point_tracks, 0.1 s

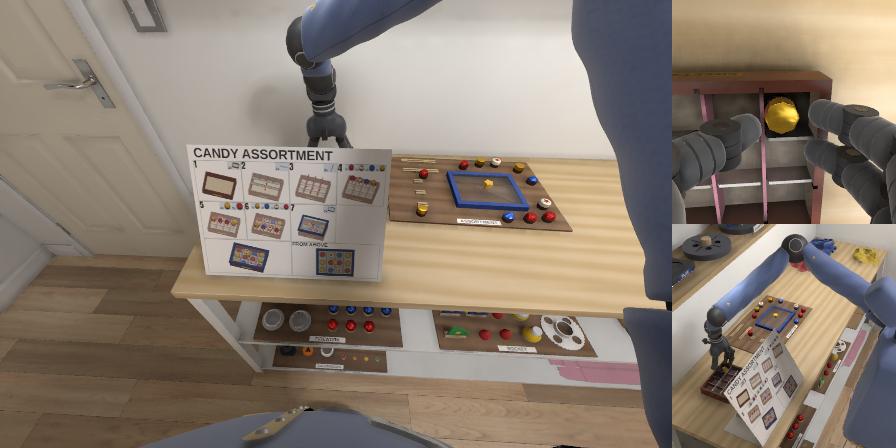R -14 -178 818, 10 67 74, 99 0 -14, 32, tips 0 -28 176, 15 27 178, -15 27 178. Base. Camera 553, 0 -67 -75
0: (326.0, 130.9, 0.730)
1: (322.5, 166.6, 0.822)
2: (338.9, 166.1, 0.815)
3: (0.000, -0.028, 0.176)
4: (0.015, 0.027, 0.178)
5: (-0.015, 0.027, 0.178)
base: (0.000, 0.000, 0.000)

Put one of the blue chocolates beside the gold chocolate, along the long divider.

0: (324.4, 130.4, 0.725)
1: (324.0, 166.6, 0.817)
2: (340.5, 165.9, 0.804)
